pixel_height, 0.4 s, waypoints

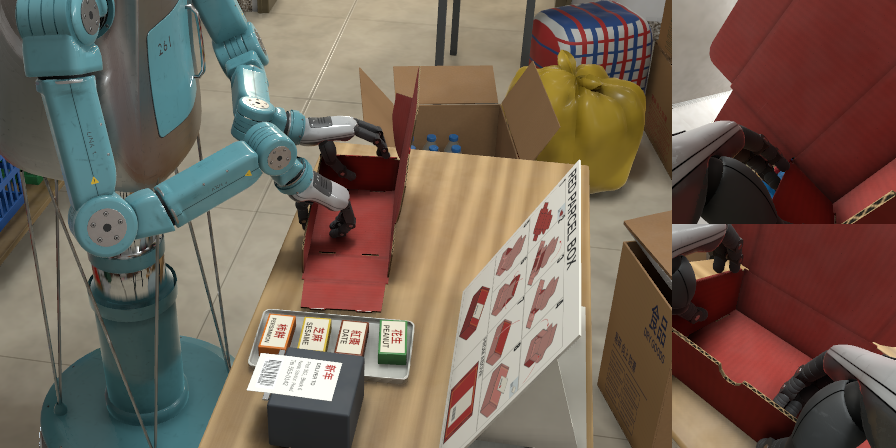R -28 997 1497, -14 94 31, 99 14 2, 31, tips 15 24 124, 21 70 125, 4 70 125. L 51 959 1640, 57 81 13, -81 58 -9, 55, tips 17 -14 125, 22 -89 125, 4 -79 125. Base. Camera 1020, 0 55 83, 100 0 0

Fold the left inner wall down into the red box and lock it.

R319230012500500504515t501498499i500503500m497527504 L365170044501499506484t498498500i499513500m500501500 B500500500
